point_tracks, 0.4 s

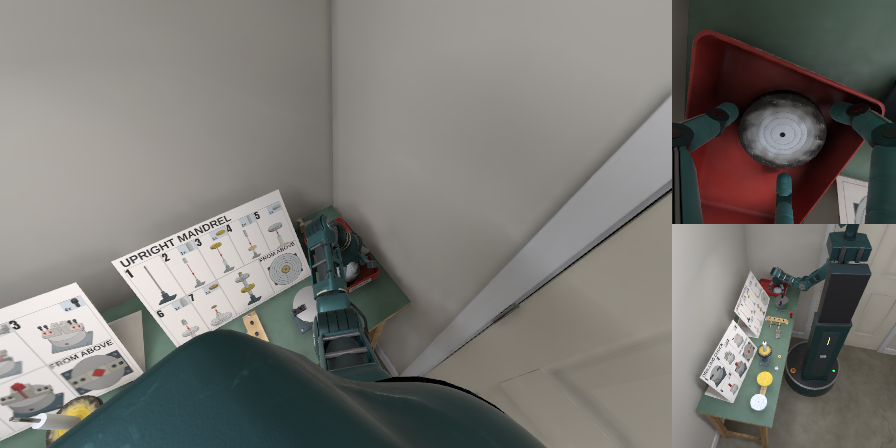R 28 139 896, 0 61 79, -93 28 -22, 105, tips 0 -61 153, 53 31 153, -52 30 153. Base. Head 46 52. Camera 825, 0 -61 -79
0: (345.0, 245.9, 0.801)
1: (361.8, 260.4, 0.910)
2: (325.3, 272.8, 0.882)
3: (0.000, -0.061, 0.153)
4: (0.053, 0.031, 0.153)
5: (-0.052, 0.030, 0.153)
base: (0.000, 0.000, 0.000)
head: (0.806, 0.913)

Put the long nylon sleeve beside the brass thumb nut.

0: (339.5, 227.7, 0.742)
1: (353.1, 245.8, 0.850)
2: (324.1, 258.0, 0.824)
3: (0.000, -0.048, 0.153)
4: (0.039, 0.022, 0.152)
5: (-0.038, 0.022, 0.151)
